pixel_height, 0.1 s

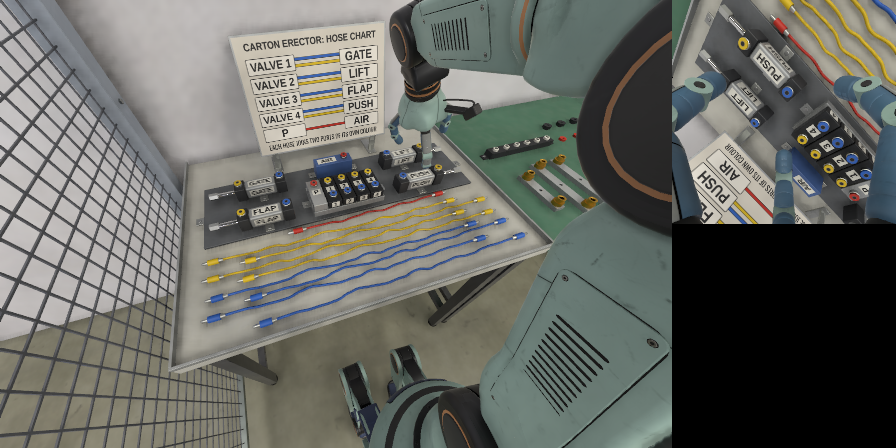R 199 339 490, 30 92 26, -81 39 -44, 96, tips 0 -60 147, 47 27 147, -46 27 147. Base. Head -17 53. Camera 553, 0 80 60, 100 0 0

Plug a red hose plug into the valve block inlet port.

R426157165510492483481t500508500i490494500m510494500 B500500500
